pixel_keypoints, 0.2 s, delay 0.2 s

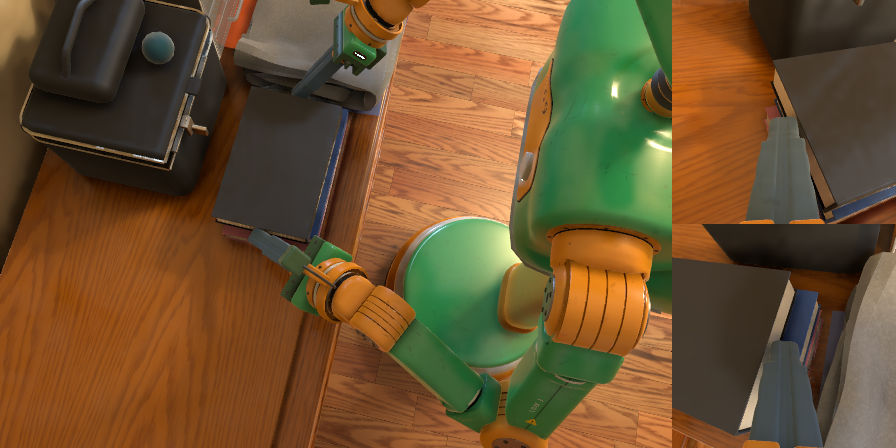R -48 -182 870, -61 44 66, 1 -83 56, 0. L -98 19 815, -65 -35 68, 50 -87 3, 0. Camera 879, 0 -26 -96

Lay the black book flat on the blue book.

R520222519467311515467296515 L485561524435492521425516522
